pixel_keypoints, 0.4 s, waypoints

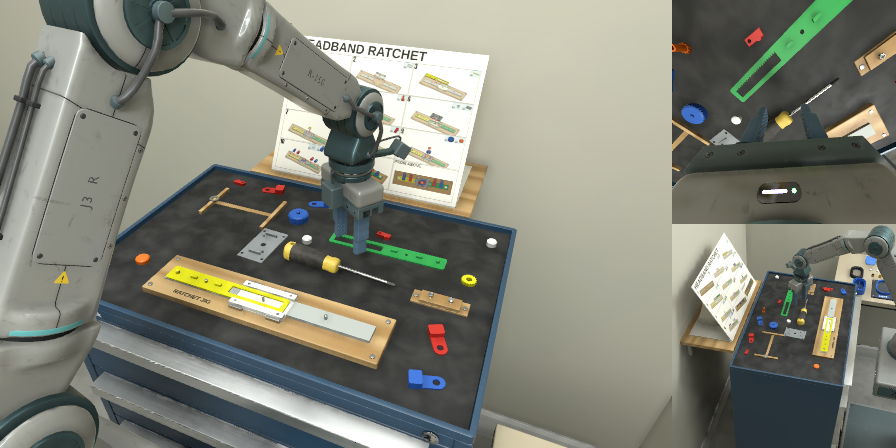R 24 22 810, 0 82 57, 52 49 -70, 48. Base. Camera 538, 0 -82 -57

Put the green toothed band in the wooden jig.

R557419526554495527552529519 B500500500
